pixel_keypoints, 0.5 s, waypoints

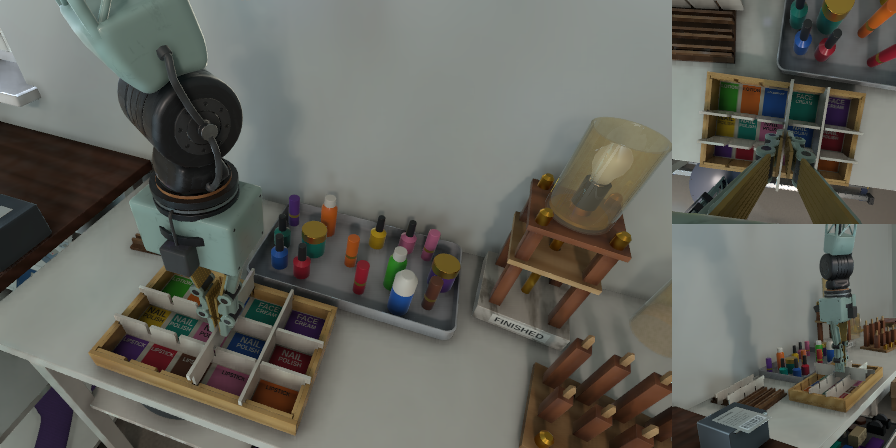R -173 142 578, -9 74 67, 96 25 -15, 4. Base. Camera 589, 9 -74 -67

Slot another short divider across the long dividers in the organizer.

R378580535382650530393656531 B500500500
